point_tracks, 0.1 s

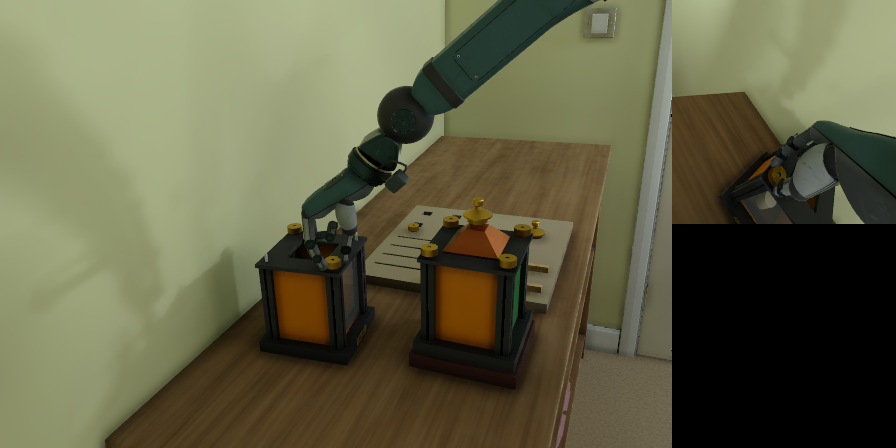R -5 50 918, 8 91 40, -98 1 17, 3, tips 4 34 125, 26 59 126, 6 45 70. Base. Camera 1353, -6 -92 -38
0: (324.7, 180.6, 0.870)
1: (339.0, 257.0, 0.916)
2: (323.7, 257.0, 0.920)
3: (0.004, 0.034, 0.125)
4: (0.026, 0.059, 0.126)
5: (0.006, 0.045, 0.070)
base: (0.000, 0.000, 0.000)

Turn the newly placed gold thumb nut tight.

0: (324.8, 180.8, 0.869)
1: (338.2, 257.2, 0.916)
2: (324.9, 257.1, 0.920)
3: (0.018, 0.047, 0.120)
4: (0.020, 0.046, 0.120)
5: (0.006, 0.044, 0.069)
